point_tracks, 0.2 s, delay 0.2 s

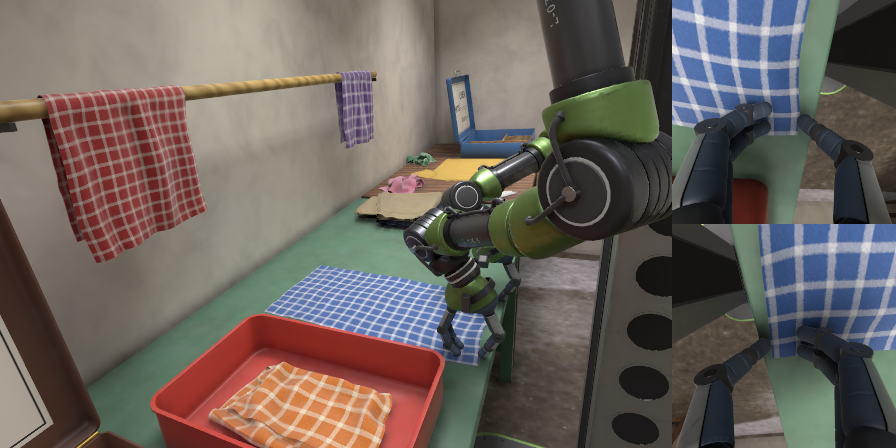R 360 161 958, 9 94 34, -87 -9 49, 28, tips 0 -23 145, 12 22 147, -12 21 146. L 253 235 781, 9 94 33, 87 8 -48, 28, tips 0 23 145, 12 -21 146, -12 -22 146. Base. Camera 521, -10 -94 -33
0: (492.1, 245.0, 0.917)
1: (501.4, 294.4, 0.946)
2: (479.6, 290.9, 0.969)
3: (0.000, -0.023, 0.145)
4: (0.012, 0.022, 0.147)
5: (-0.012, 0.021, 0.146)
10: (469.7, 291.2, 0.741)
11: (482.1, 350.4, 0.769)
12: (456.0, 344.7, 0.792)
13: (0.000, 0.023, 0.145)
14: (0.012, -0.021, 0.146)
15: (-0.012, -0.022, 0.146)
base: (0.000, 0.000, 0.000)

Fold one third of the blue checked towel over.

0: (490.6, 245.4, 0.919)
1: (498.1, 294.4, 0.950)
2: (480.3, 291.5, 0.969)
3: (0.000, -0.019, 0.145)
4: (0.012, 0.017, 0.146)
5: (-0.012, 0.017, 0.146)
10: (468.1, 292.0, 0.743)
11: (477.9, 350.4, 0.773)
12: (457.5, 346.0, 0.791)
13: (0.000, 0.018, 0.145)
14: (0.012, -0.017, 0.146)
15: (-0.012, -0.017, 0.146)
base: (0.000, 0.000, -0.001)
